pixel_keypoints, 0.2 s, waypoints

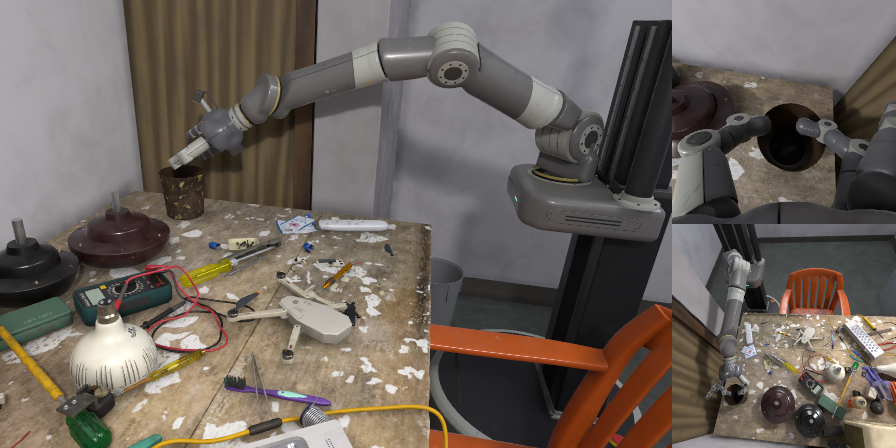R -376 -153 1161, -84 48 24, 4 -39 92, 31, tips 0 -28 158, 30 125 157, 0 26 160, -30 120 161. Camera 473, 5 -92 -39

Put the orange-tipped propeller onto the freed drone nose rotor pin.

R383362482340407487347400482t500500500i500500500m500499500r500503497
